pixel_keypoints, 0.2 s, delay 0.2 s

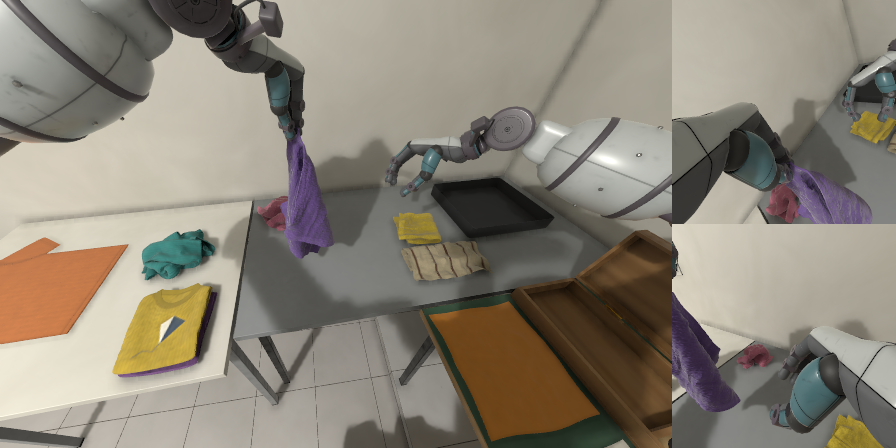R 170 -110 606, -55 73 41, -42 -66 62, 41, tips 21 27 153, 30 88 154, 6 89 154. L -90 -197 462, 5 64 77, -34 73 -59, 0, tips 20 -48 154, 30 -63 155, 6 -61 154. Base. Head -10 42. Camera 1415, 0 -74 -67

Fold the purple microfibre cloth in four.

R589385524563449519552433511t500500500i500500500m500500500 L436253499450362495458353499t505464483i499526488m501510494 B500500500 E500500
